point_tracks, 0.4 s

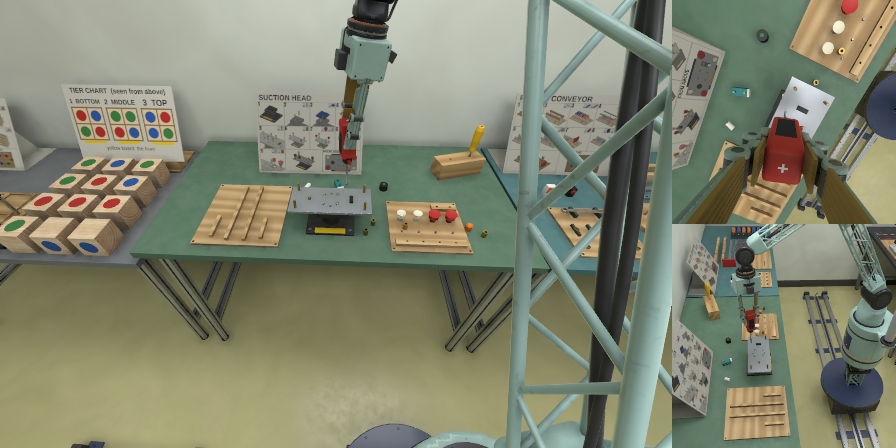R 33 -244 770, -14 71 69, 25 70 -67, 41. Camera 673, 0 -69 -72
0: (355.0, 90.3, 0.687)
1: (343.9, 130.0, 0.790)
2: (350.1, 140.8, 0.749)

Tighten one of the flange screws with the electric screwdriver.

0: (344.8, 98.1, 0.687)
1: (334.9, 137.8, 0.786)
2: (339.6, 146.9, 0.753)
